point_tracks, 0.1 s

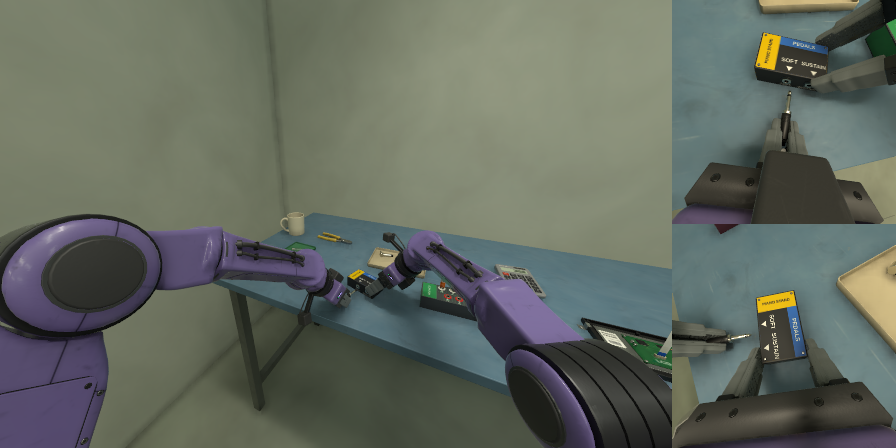R 124 182 670, -44 57 69, 70 -27 66, 60. L 21 215 633, 44 56 71, 72 25 -65, 11. Camera 451, 0 -93 -37
0: (402.4, 266.1, 0.587)
1: (368.6, 290.1, 0.643)
2: (383.9, 278.1, 0.696)
10: (322.0, 283.5, 0.549)
11: (346.5, 301.7, 0.623)
12: (338.3, 296.4, 0.643)

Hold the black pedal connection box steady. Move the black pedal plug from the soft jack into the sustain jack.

0: (402.5, 266.2, 0.587)
1: (369.6, 289.3, 0.647)
2: (383.0, 278.9, 0.693)
10: (327.7, 287.8, 0.533)
11: (350.5, 305.0, 0.611)
12: (345.0, 301.5, 0.624)
